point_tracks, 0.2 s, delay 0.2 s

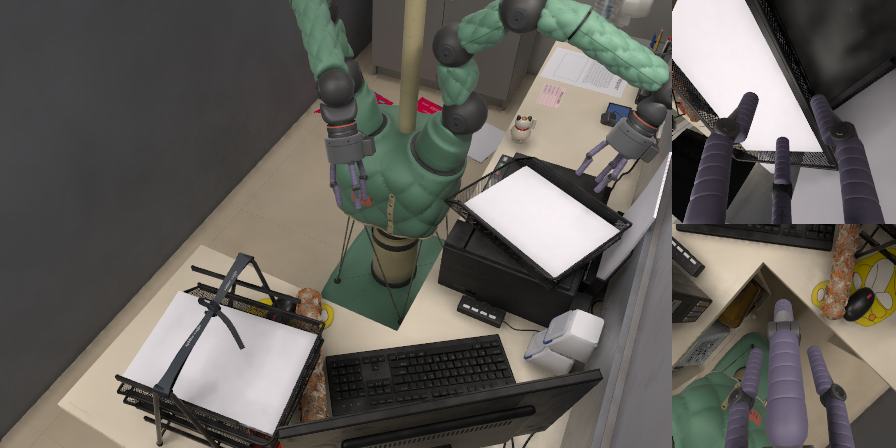R 39 -54 1259, 16 93 33, -71 34 -61, 53. L 594 -105 1320, -41 70 59, 75 -11 65, 54. Camera 1948, -4 -67 -75
0: (344.0, 145.5, 1.219)
1: (364.0, 193.4, 1.281)
2: (341.0, 203.9, 1.236)
10: (629.3, 136.9, 1.249)
11: (599.5, 176.7, 1.344)
12: (584.8, 178.7, 1.296)

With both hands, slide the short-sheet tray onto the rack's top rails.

0: (413.4, 150.2, 1.184)
1: (435.6, 193.4, 1.255)
2: (412.1, 208.3, 1.223)
10: (629.6, 136.9, 1.249)
11: (599.7, 176.7, 1.344)
12: (585.1, 178.6, 1.296)
